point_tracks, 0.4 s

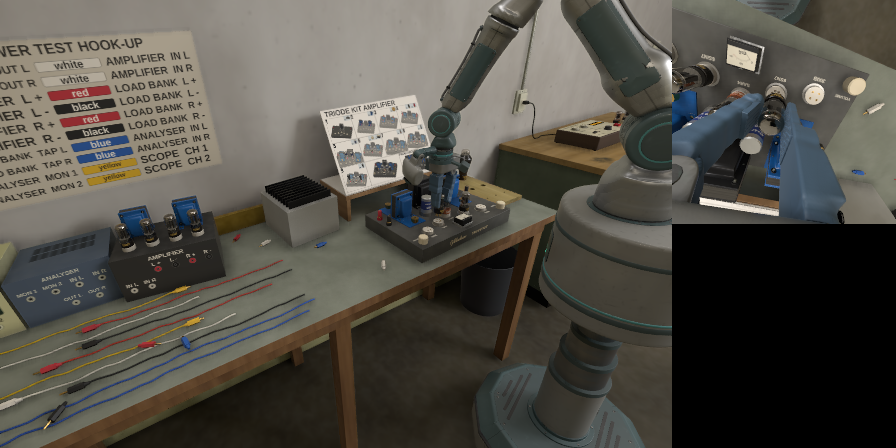R 313 -67 1046, 6 87 49, -85 30 -43, 26. Base. Camera 589, -7 -87 -49
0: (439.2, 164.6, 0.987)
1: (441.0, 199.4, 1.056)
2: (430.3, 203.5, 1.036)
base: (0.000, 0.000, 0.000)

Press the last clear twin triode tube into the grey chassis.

0: (439.7, 168.2, 0.994)
1: (438.5, 203.7, 1.057)
2: (433.9, 205.5, 1.048)
